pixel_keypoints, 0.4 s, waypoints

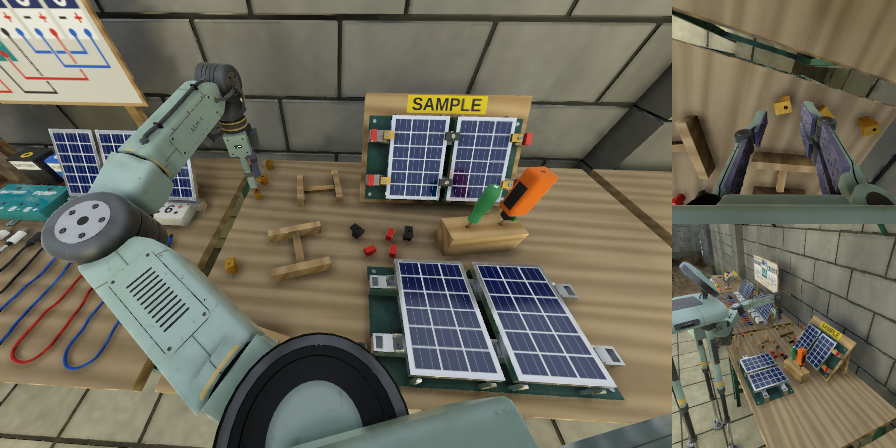R -247 -139 660, 0 66 75, -22 -74 64, 43. Base. Head -11 49. Camera 1340, 0 -66 -75

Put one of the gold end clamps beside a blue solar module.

R407386541422449539416432531 B500500500
